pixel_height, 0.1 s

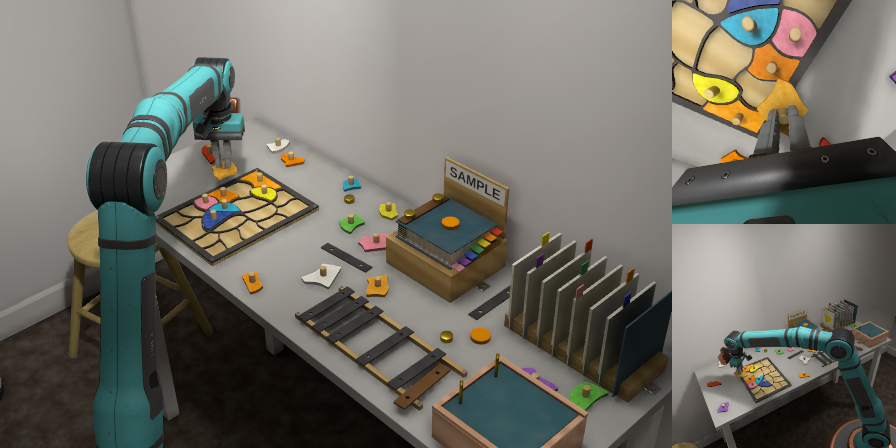R -311 1137 1857, 0 100 0, -100 0 8, 13. Base. Camera 1212, -2 58 81, 100 4 0

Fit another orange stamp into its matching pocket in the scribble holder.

R229165076500548499487 B500500500
